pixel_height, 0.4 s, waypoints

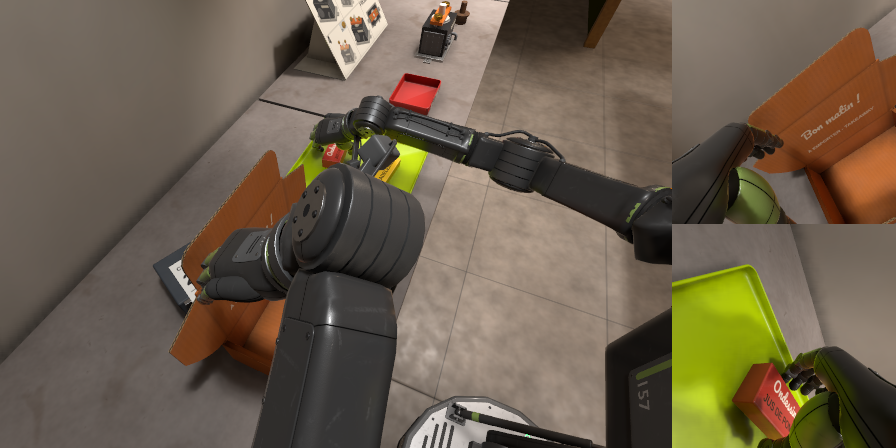R -12 617 715, 14 86 48, -96 0 27, 64, tips 15 8 125, 21 86 125, 4 86 125, -12 87 122, -28 88 109. L -80 372 187, 0 100 0, 91 0 -41, 96, tips 15 12 123, 21 -106 124, 4 -106 125, -13 -107 122, -28 -104 102. Base. Camera 645, -1 79 61, 100 2 0

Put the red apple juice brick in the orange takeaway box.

R335147028500500500487t500506500i500491500m500491500r500491500l500493500 L271291273500500500500t500500500 B500500500
